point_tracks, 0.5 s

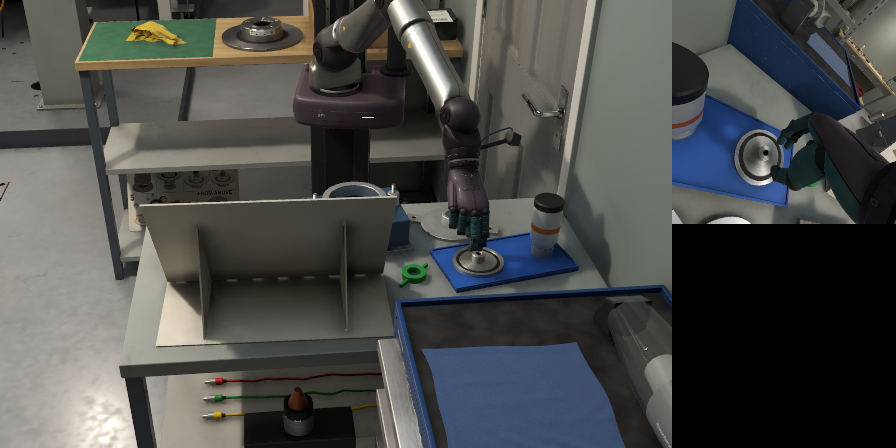R 267 27 1632, 0 85 53, 10 53 -84, 33, tips 15 23 125, 24 70 126, 7 71 126, -9 40 66, -21 39 60. Base. Camera 958, 0 -85 -53
0: (477.2, 183.5, 1.568)
1: (468.4, 229.7, 1.654)
2: (474.8, 244.4, 1.610)
3: (0.015, 0.023, 0.125)
4: (0.024, 0.070, 0.126)
5: (0.007, 0.071, 0.126)
6: (-0.009, 0.040, 0.066)
7: (-0.021, 0.039, 0.060)
base: (0.000, 0.000, 0.000)

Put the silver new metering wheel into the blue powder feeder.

0: (486.0, 187.6, 1.572)
1: (476.9, 233.6, 1.658)
2: (483.5, 248.4, 1.613)
4: (0.024, 0.071, 0.126)
5: (0.006, 0.071, 0.126)
6: (-0.009, 0.040, 0.065)
base: (0.000, 0.000, 0.001)
